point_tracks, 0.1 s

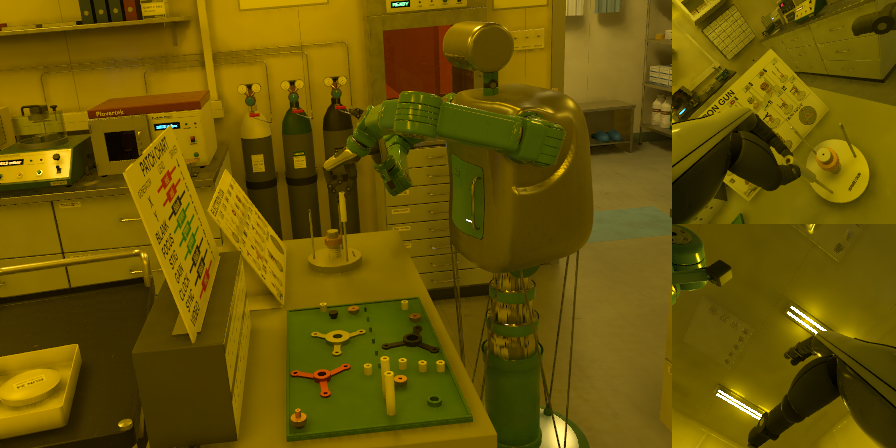R 35 -259 1913, -93 -21 -30, 28 -93 -22, 96, tips 15 -12 123, 21 106 124, 4 106 125. L 13 -81 1798, 9 90 42, 98 0 -21, 4, tips 15 -33 124, 16 -57 125, 7 -45 63. Base. Camera 702, -8 -95 -31
0: (385.9, 141.9, 1.948)
1: (341.5, 151.2, 1.925)
2: (353.2, 111.6, 1.900)
3: (0.015, -0.012, 0.123)
4: (0.021, 0.106, 0.124)
5: (0.004, 0.106, 0.125)
10: (336.0, 149.5, 1.748)
11: (344.4, 192.3, 1.796)
12: (335.7, 192.4, 1.801)
13: (0.015, -0.033, 0.124)
14: (0.016, -0.057, 0.125)
15: (0.007, -0.045, 0.063)
base: (0.000, 0.000, 0.000)

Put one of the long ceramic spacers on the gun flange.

10: (337.4, 163.4, 1.760)
11: (345.1, 205.5, 1.808)
12: (337.7, 205.6, 1.812)
13: (0.016, -0.044, 0.121)
14: (0.017, -0.046, 0.121)
